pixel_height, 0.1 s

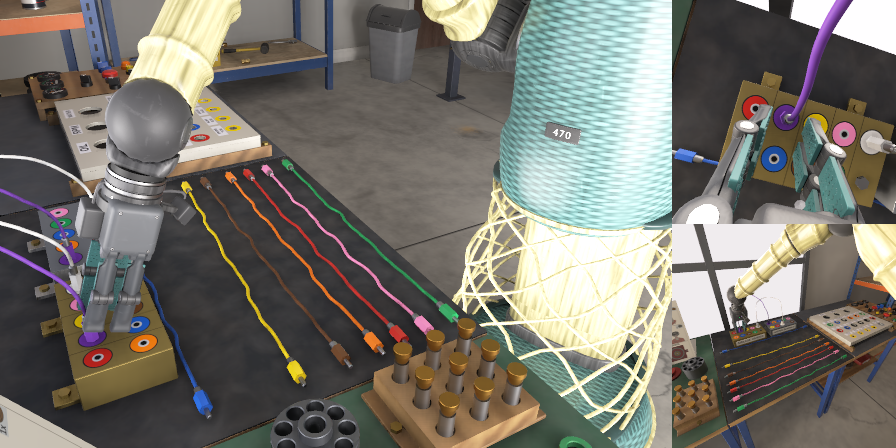R -270 441 553, -32 93 -19, -48 1 88, 35. Base. Camera 531, 0 51 86, 100 0 0

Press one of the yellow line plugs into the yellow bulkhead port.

R108286115 B500500500
